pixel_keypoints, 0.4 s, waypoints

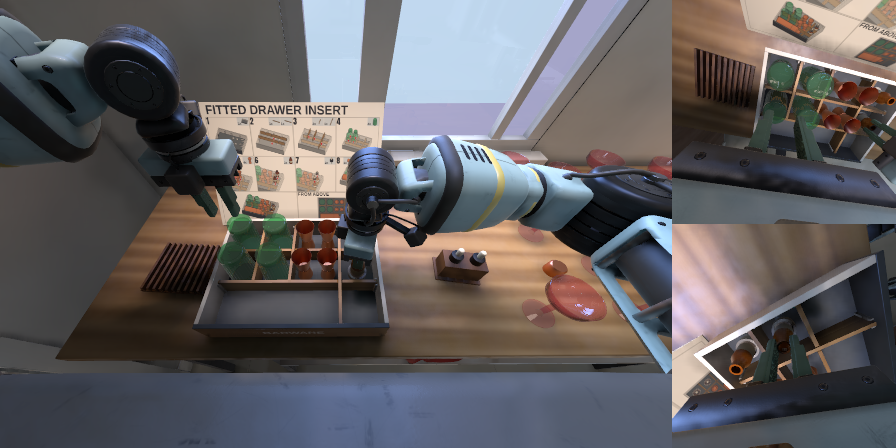R 49 72 471, 0 63 78, -25 75 -61, 18. L -200 -27 395, 1 61 79, 100 -1 -1, 30. Base. Head 0 52. Camera 493, 0 -62 -79

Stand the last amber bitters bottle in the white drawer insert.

R528497507524537512519565498 L350387501 B500500500
